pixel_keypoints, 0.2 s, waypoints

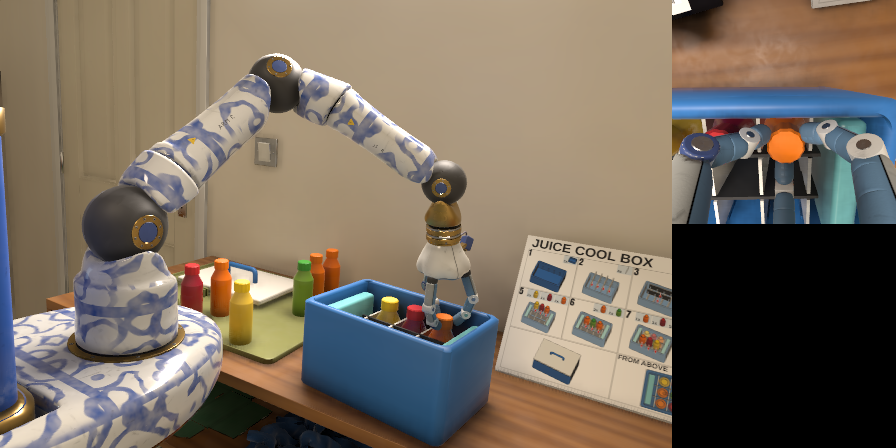R 194 169 948, 6 95 32, 35 28 -89, 29, tips 0 -22 146, 21 12 146, -19 11 147. Base. Camera 493, 6 -98 -20

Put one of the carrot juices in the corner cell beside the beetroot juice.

R605546500597627503613648497t500497500i502502500m496502500 B500500500
